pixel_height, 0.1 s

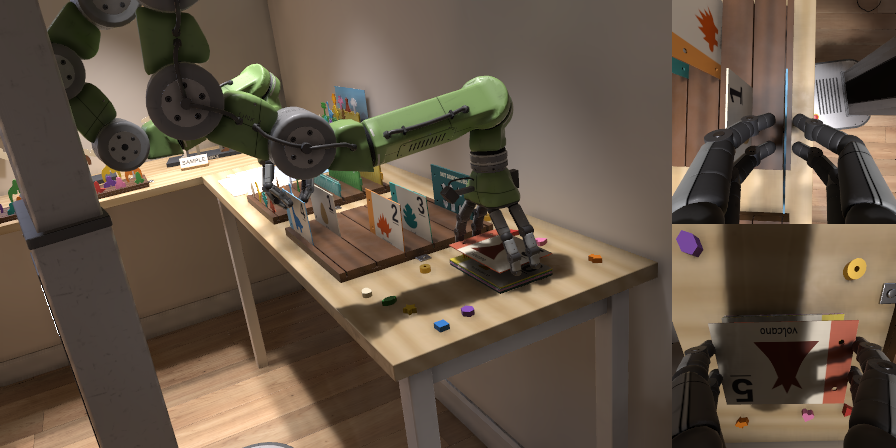R 208 436 963, -1 100 0, -38 0 92, 126, tips 19 -80 143, 18 80 143, -18 80 143, -18 -80 143. L -149 371 1228, 16 94 -30, -92 3 -39, 19, tips 18 17 146, 18 -17 146, -18 -17 147, -18 18 146. Base. Camera 454, -5 34 94, 99 16 0

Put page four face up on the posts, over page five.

R494252016499500502500t500514505i500477507m500483506r500522507 L293199083499500501494t500496500i500504500m500504499r500496500 B500500500
